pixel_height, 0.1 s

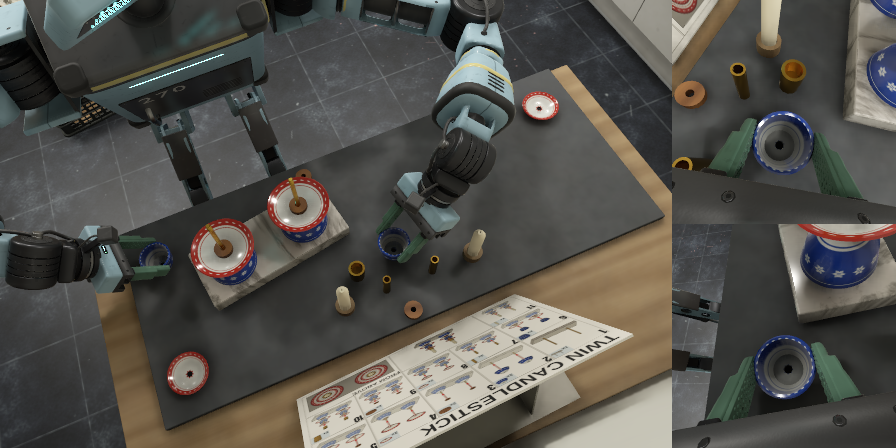R -403 862 364, 54 77 33, 53 -1 -85, 56. L 34 862 378, -53 77 -34, -54 0 84, 56. Base. Camera 916, -7 90 44, 100 8 0

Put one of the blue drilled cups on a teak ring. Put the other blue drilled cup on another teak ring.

R152254061500500500490 L393240060500500500490 B500500500
